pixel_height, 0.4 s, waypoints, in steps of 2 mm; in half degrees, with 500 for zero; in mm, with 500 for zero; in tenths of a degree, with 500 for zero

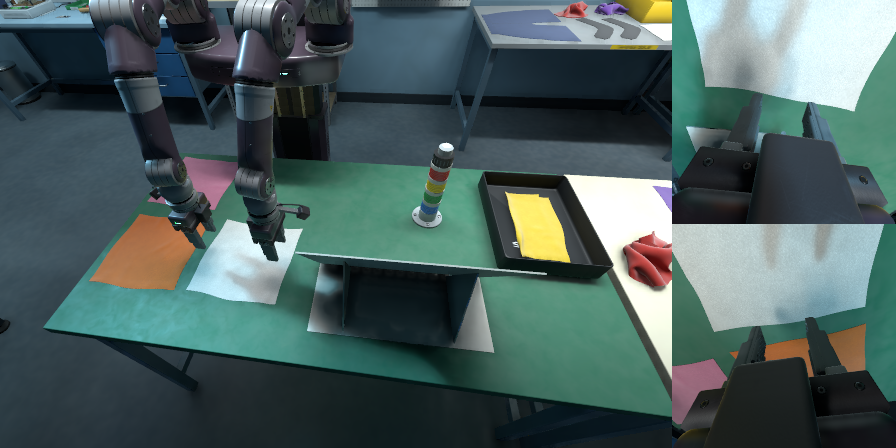R -380 625 506, 0 100 0, -20 0 -98, 50. L -180 624 462, 0 100 0, 20 0 98, 50. Base. Camera 1503, -3 76 65, 100 4 0

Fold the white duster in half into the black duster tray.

R210249408499501500500 L279261407499501500500 B500500500
